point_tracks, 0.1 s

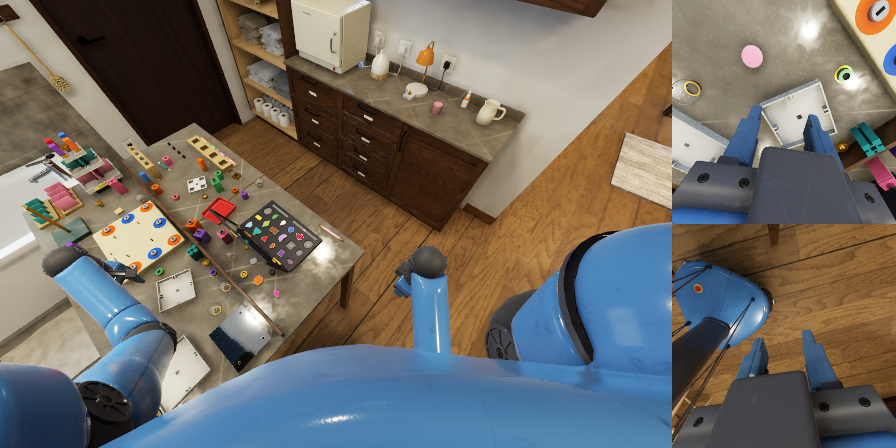R 206 191 745, 0 47 88, 70 -63 33, 42. L -641 208 773, 1 53 85, 14 -84 52, 51. Base. Camera 890, 0 -54 -84
0: (413.8, 274.5, 0.639)
1: (396.5, 292.9, 0.735)
2: (408.8, 278.4, 0.755)
10: (101.0, 275.8, 0.671)
11: (138.4, 278.1, 0.791)
12: (125.6, 300.1, 0.755)
base: (0.000, 0.000, 0.000)

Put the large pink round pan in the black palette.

0: (413.7, 274.5, 0.639)
1: (396.4, 292.9, 0.735)
2: (408.7, 278.4, 0.755)
10: (89.7, 292.9, 0.677)
11: (128.3, 292.7, 0.798)
12: (115.0, 315.1, 0.761)
